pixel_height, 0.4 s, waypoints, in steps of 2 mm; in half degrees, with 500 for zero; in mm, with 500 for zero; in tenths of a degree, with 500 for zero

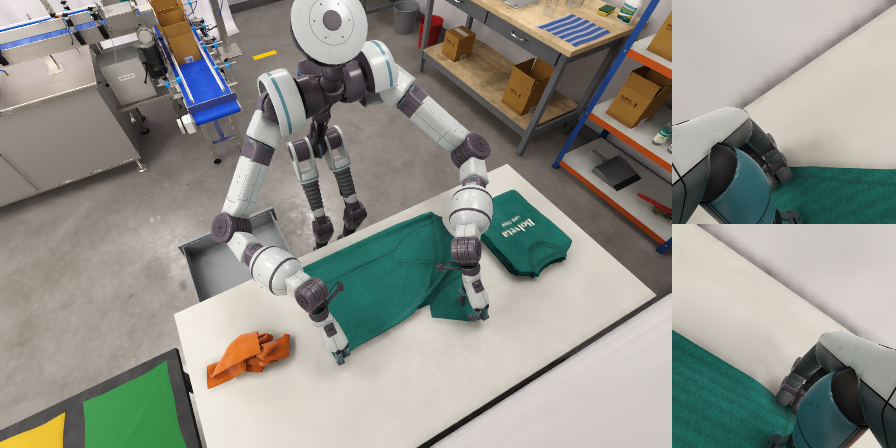R -58 1273 399, 0 100 0, 44 0 -90, 34, tips 21 31 153, 30 85 155, 6 85 154. L 414 1273 529, 0 100 -1, -45 1 89, 33, tips 21 -31 153, 30 -84 155, 6 -85 154. Base. Camera 2094, -4 81 59, 100 5 0

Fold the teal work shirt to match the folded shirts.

R337346408501500500489t500505500i500492500m500495500 L466308409501500500488t500494500i500506500m500505500 B500500500
